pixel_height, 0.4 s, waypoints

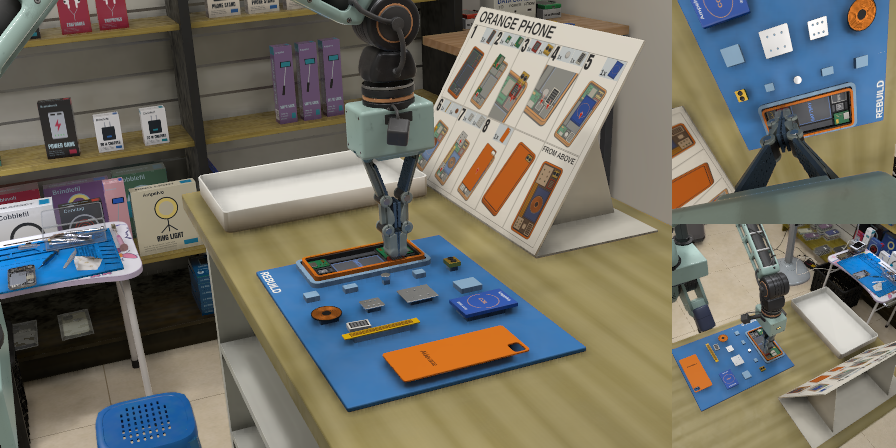R 48 429 1027, 0 100 0, -94 0 -33, 0. Camera 467, -2 36 93, 100 7 0

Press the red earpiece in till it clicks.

R393241037501500500501
